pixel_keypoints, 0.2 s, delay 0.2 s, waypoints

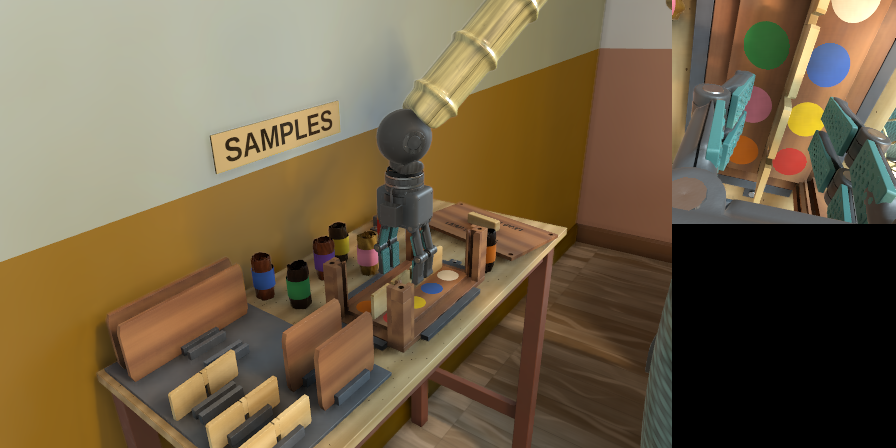R 122 73 912, 6 92 40, 76 21 -62, 56. Camera 507, -6 -91 -40

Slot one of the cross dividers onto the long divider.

R553424438536518443574535440
